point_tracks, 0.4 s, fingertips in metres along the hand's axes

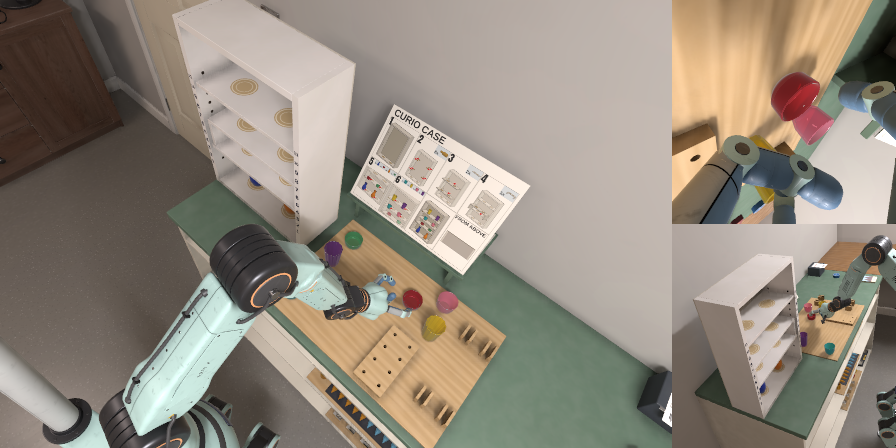R 156 215 1086, 62 17 76, 67 -62 -41, 71, tips 0 28 102, 44 25 147, -44 26 146. Base. Camera 1071, 7 -57 -82
0: (367.0, 299.7, 0.994)
1: (379.5, 309.4, 1.104)
2: (403.4, 291.8, 1.067)
3 thumb: (0.000, 0.028, 0.102)
4 index: (0.044, 0.025, 0.147)
5 middle: (-0.044, 0.026, 0.146)
base: (0.000, 0.000, 0.000)

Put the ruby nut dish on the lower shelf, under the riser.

0: (378.1, 302.3, 1.028)
1: (389.3, 311.3, 1.138)
2: (412.7, 294.5, 1.101)
5 middle: (-0.044, 0.025, 0.146)
